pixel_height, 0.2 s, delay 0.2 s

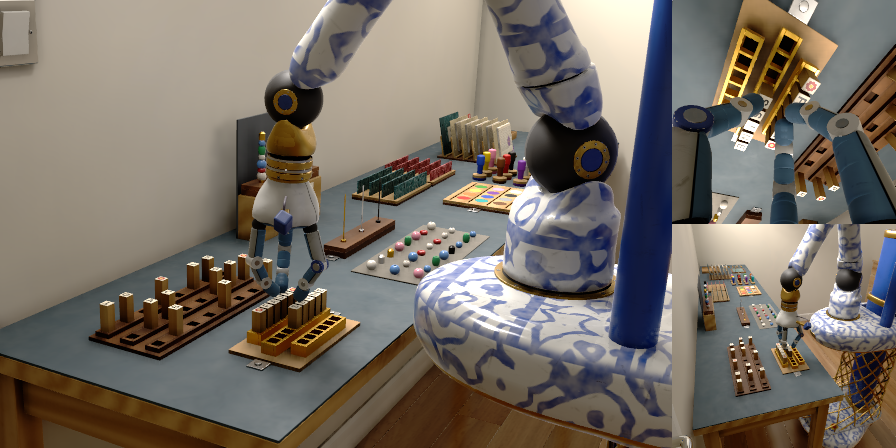R -59 402 1072, -5 100 1, -87 -4 49, 16, tips 0 -29 147, 9 5 146, -9 5 147. Base. Camera 482, 1 28 96, 100 -4 0

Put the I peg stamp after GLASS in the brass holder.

R237280083498554499501t500500500i499500500m500500500
